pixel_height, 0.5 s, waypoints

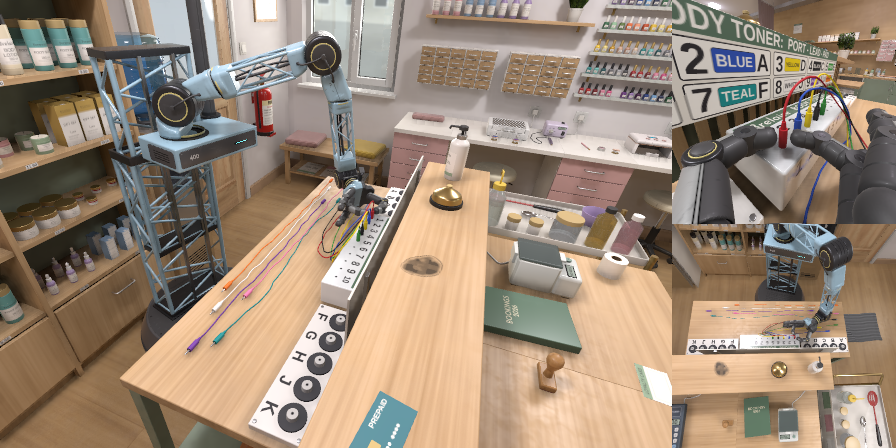R 145 589 1040, 29 2 -96, -96 0 -29, 15, tips 0 -21 158, 30 111 168, 0 18 160, -30 114 166. Camera 682, 2 52 85, 100 -4 0

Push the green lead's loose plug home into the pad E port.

R368200116504502501501t500500500i500514490m500500500r500508494
